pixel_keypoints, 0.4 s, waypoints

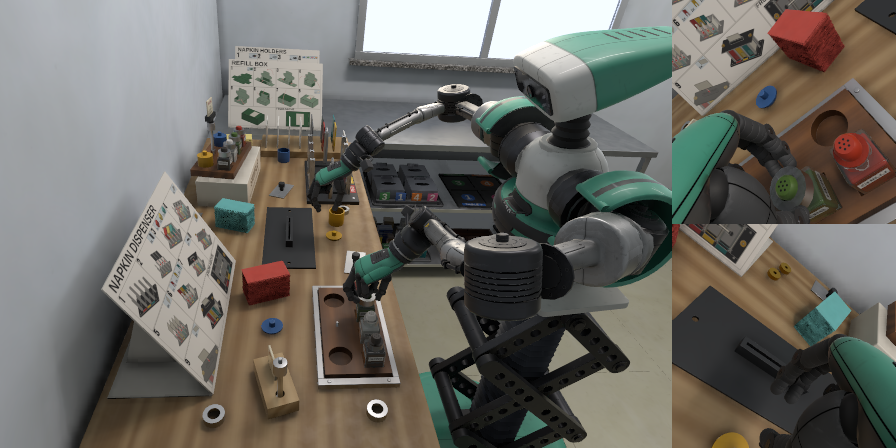R -26 -50 1283, -7 85 53, -99 -2 -10, 30, tips 15 24 124, 24 69 126, 6 69 125, -10 40 66, -22 39 59. L 69 160 1015, -6 85 52, 100 2 9, 32, tips 16 -23 124, 23 -70 125, 6 -70 125, -10 -40 60, -20 -39 55. Base. Camera 751, 7 -85 -53

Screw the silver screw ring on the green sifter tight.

R492415500500473501479472500t500500500i500500500m500500500r500499500l501500500 L536541501536611488524600513t500482495i499507498m500507498r500499496l500499497 B500500500
